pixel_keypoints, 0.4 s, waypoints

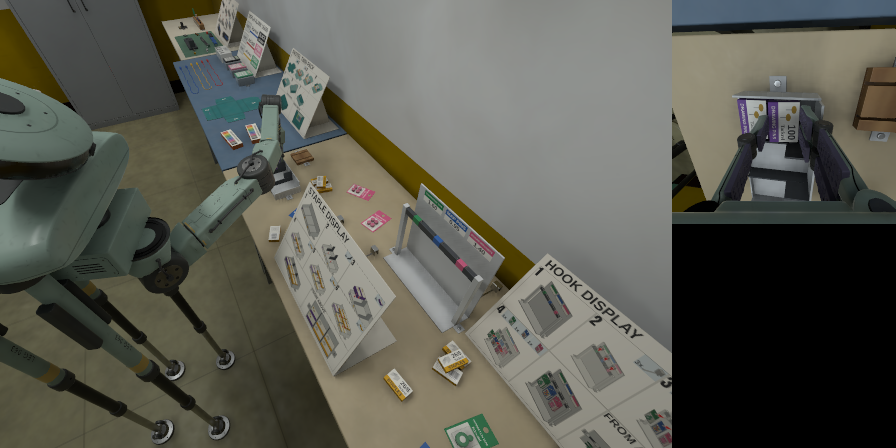R -260 -262 1349, -9 72 68, 88 -26 40, 37. Base. Camera 847, -2 -68 -73

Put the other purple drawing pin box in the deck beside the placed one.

R436367500429409498446404503 B500500500
